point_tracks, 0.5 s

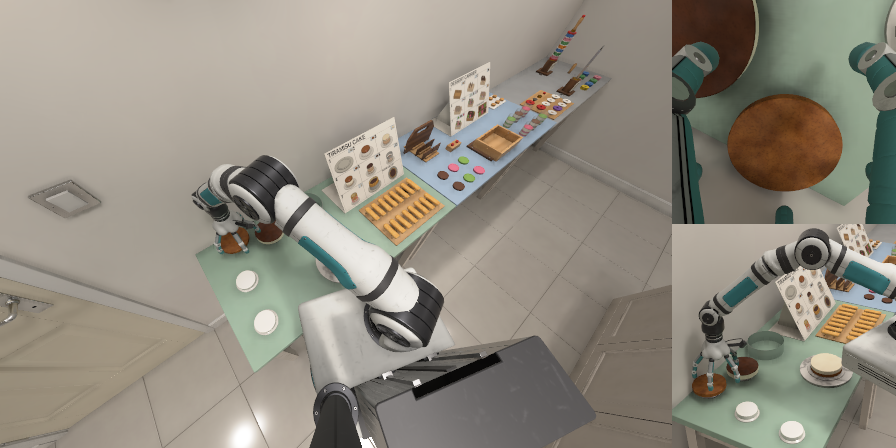R -406 50 923, 0 54 84, -94 28 -18, 152, tips 0 -84 147, 80 -26 146, 49 68 147, -49 68 146, -80 -26 146. Base. Camera 888, 0 -54 -84
0: (224.3, 219.0, 0.822)
1: (257.5, 229.0, 0.939)
2: (214.8, 241.3, 0.908)
3: (0.000, -0.084, 0.147)
4: (0.080, -0.026, 0.146)
5: (0.049, 0.068, 0.147)
6: (-0.049, 0.068, 0.146)
7: (-0.080, -0.026, 0.146)
base: (0.000, 0.000, 0.000)

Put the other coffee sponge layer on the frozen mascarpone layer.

0: (217.7, 220.3, 0.820)
1: (251.5, 229.8, 0.938)
2: (208.6, 242.9, 0.905)
4: (0.079, -0.026, 0.146)
5: (0.049, 0.067, 0.147)
7: (-0.080, -0.026, 0.147)
